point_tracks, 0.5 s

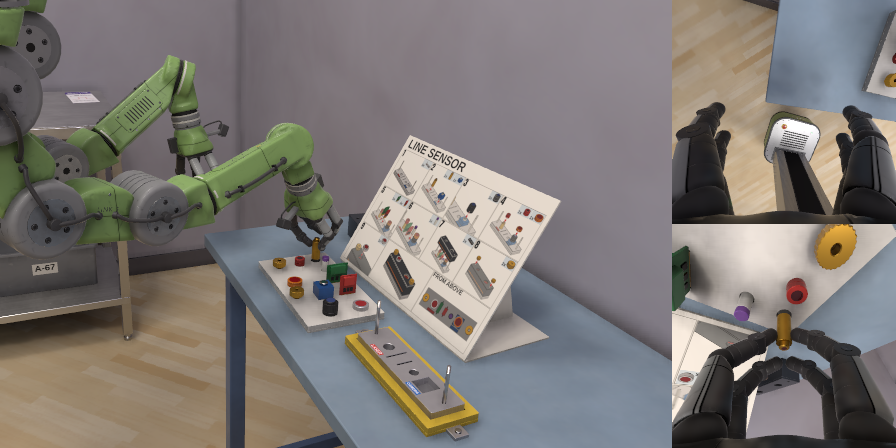R -34 27 1349, 20 67 72, -85 -25 47, 13, tips 18 -14 146, 18 15 146, -18 9 144, -18 -10 144. L -291 -67 1426, 15 93 34, 57 20 -79, 126, tips 18 74 147, 18 -74 147, -18 -74 147, -18 74 147. Base. Camera 598, 6 -92 -38
0: (305.1, 195.8, 1.263)
1: (325.4, 238.3, 1.341)
2: (312.0, 234.2, 1.357)
3: (0.018, -0.014, 0.146)
4: (0.018, 0.015, 0.146)
5: (-0.018, 0.009, 0.144)
6: (-0.018, -0.010, 0.144)
10: (189.9, 139.0, 1.385)
11: (216.7, 197.8, 1.368)
12: (189.2, 187.2, 1.484)
13: (0.018, 0.074, 0.147)
14: (0.018, -0.074, 0.147)
15: (-0.018, -0.074, 0.147)
16: (-0.018, 0.074, 0.147)
base: (0.000, 0.000, 0.000)

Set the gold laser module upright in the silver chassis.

0: (305.4, 186.0, 1.255)
1: (323.1, 228.6, 1.336)
2: (314.9, 226.2, 1.346)
3: (0.018, -0.008, 0.144)
4: (0.018, 0.008, 0.144)
5: (-0.018, 0.008, 0.144)
6: (-0.018, -0.009, 0.144)
10: (189.9, 139.0, 1.385)
11: (216.6, 197.8, 1.368)
12: (189.1, 187.1, 1.484)
